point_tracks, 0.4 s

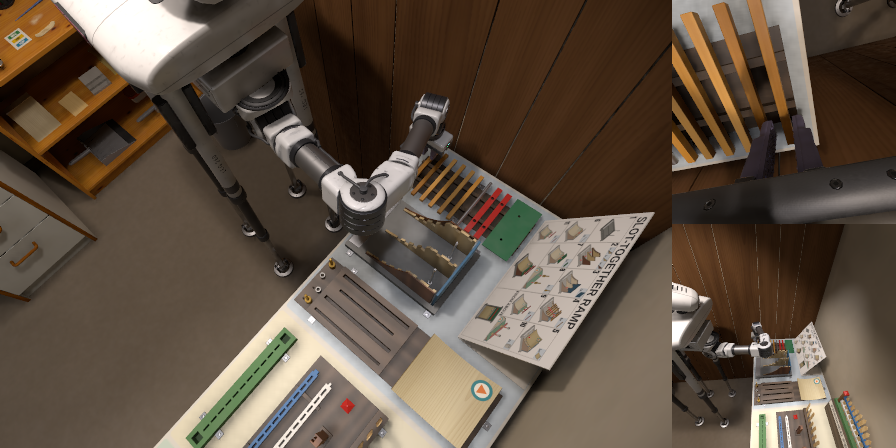R 272 -208 1221, 16 33 93, -75 -57 33, 19. Base. Camera 1106, -9 -40 -91
0: (430.2, 130.1, 1.109)
1: (433.6, 155.4, 1.215)
2: (422.6, 148.5, 1.227)
base: (0.000, 0.000, 0.000)

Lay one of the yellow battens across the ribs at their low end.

0: (428.5, 139.5, 1.145)
1: (431.9, 163.1, 1.251)
2: (421.3, 156.2, 1.264)
